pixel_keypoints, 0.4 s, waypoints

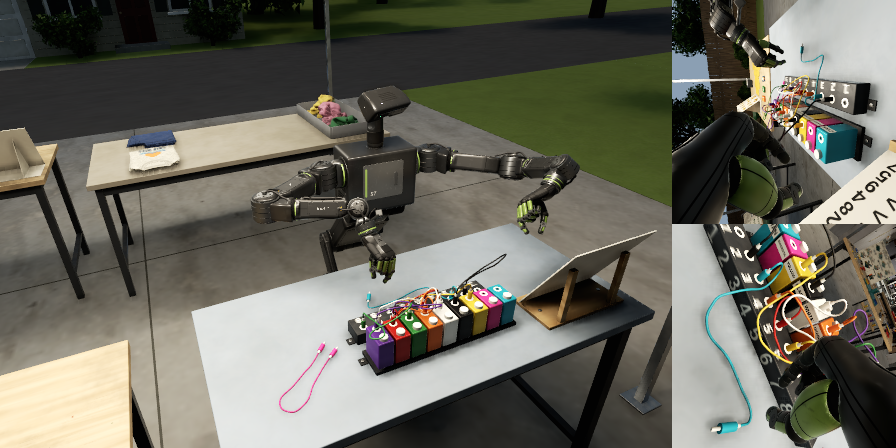R 136 165 1405, -12 95 30, 79 28 -55, 13, tips 15 27 124, 15 67 125, 7 43 75, -10 40 66, -21 39 59. L 590 18 1347, -3 96 -28, 100 1 -9, 13, tips 15 -27 124, 16 -66 125, 7 -44 74, -10 -40 66, -21 -39 59. Base. Camera 935, -4 -87 -49

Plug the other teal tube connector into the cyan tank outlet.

R537525514525579498538583499t500500500i500500500m500500500r500500500l500500500 L691451500703507500687507500t500499500i500500500m500500500r500500500l500500500 B500500500
